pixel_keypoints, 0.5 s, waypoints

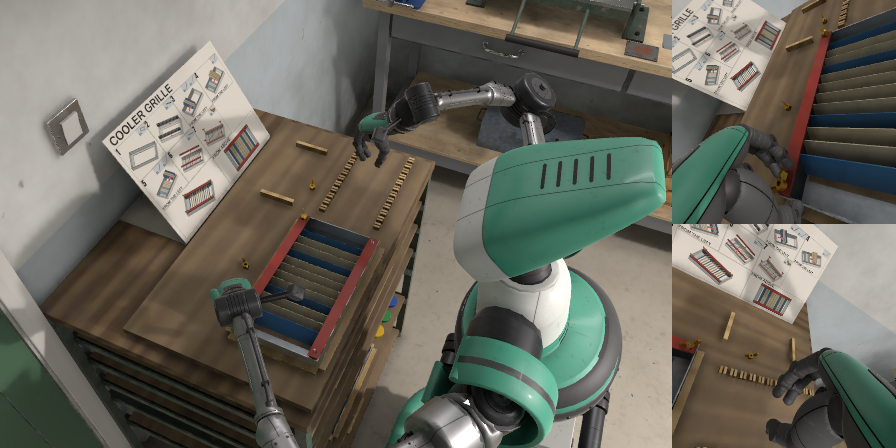R 79 -146 1309, 0 66 75, -72 -52 46, 22, tips 15 28 125, 24 65 125, 6 65 125, -10 40 66, -22 39 60. L -178 184 1164, -2 66 75, 30 72 -62, 33, tips 15 -23 124, 24 -71 125, 6 -70 125, -10 -40 66, -21 -39 59. Base. Camera 1080, 1 -66 -75

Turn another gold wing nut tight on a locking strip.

R537336500540406501529395499t500500500i500500500m500500500r500500500l500499500 L403596475412664478408635475t500500500i500501500m500502500r500500499l500500500 B500500500
